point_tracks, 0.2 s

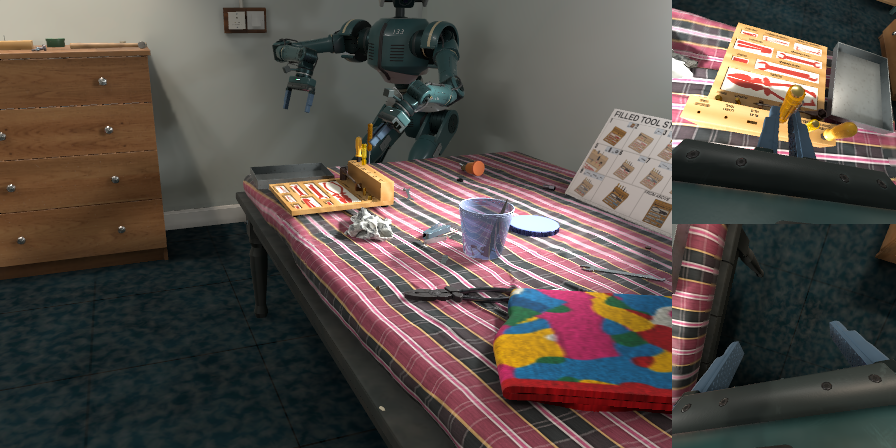R -158 -464 2426, -22 97 9, -75 -23 62, 110. L 114 -260 1894, -69 72 1, -33 -33 89, 13. Base. Camera 575, 0 -94 -34
0: (302.1, 77.0, 2.415)
1: (307.3, 108.7, 2.385)
2: (284.1, 105.0, 2.466)
10: (398.1, 112.0, 1.893)
11: (369.4, 138.7, 1.908)
12: (373.4, 140.9, 1.880)
base: (0.000, 0.000, 0.000)

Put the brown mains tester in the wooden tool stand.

0: (302.1, 77.0, 2.415)
1: (307.3, 108.6, 2.385)
2: (284.1, 105.0, 2.466)
10: (397.7, 113.8, 1.894)
11: (369.9, 141.0, 1.905)
12: (372.3, 142.3, 1.887)
